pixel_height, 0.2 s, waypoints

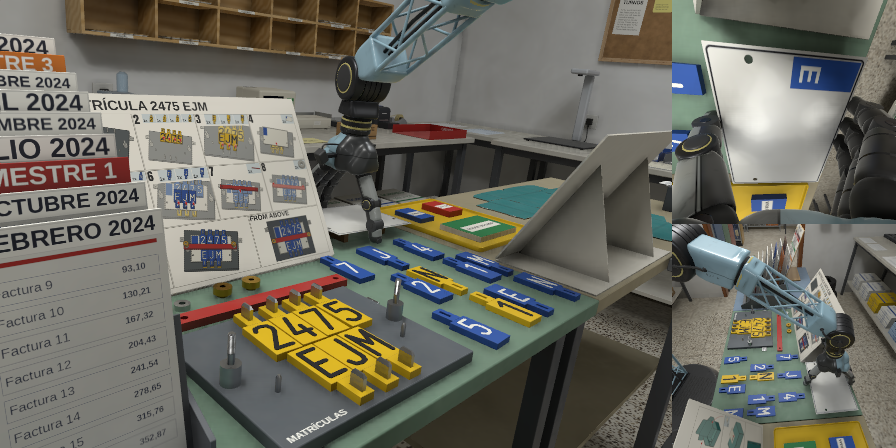R 38 300 1050, -5 100 6, -72 -8 69, 152, tips 0 -93 175, 30 88 177, 0 87 178, -30 86 179. Base. Camera 335, 3 29 96, 100 -9 0

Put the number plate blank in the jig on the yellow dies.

R350208057499499500489t500538510i500477505m500478505r500483505 B500500500
